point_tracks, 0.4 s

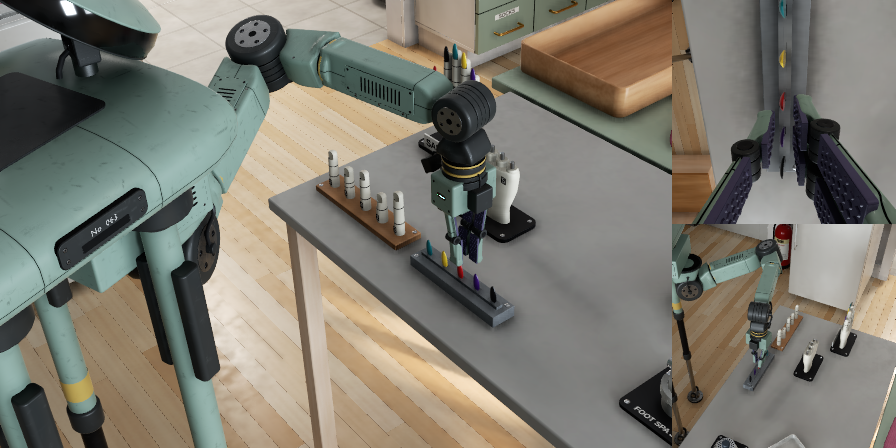R 195 41 1540, 7 81 59, 82 -38 43, 14. Base. Camera 1034, -7 -81 -59
0: (462.5, 184.8, 1.469)
1: (453.7, 254.1, 1.532)
2: (470.8, 245.1, 1.547)
base: (0.000, 0.000, 0.000)

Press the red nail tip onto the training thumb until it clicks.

0: (462.3, 197.7, 1.483)
1: (453.7, 265.9, 1.545)
2: (470.7, 257.0, 1.560)
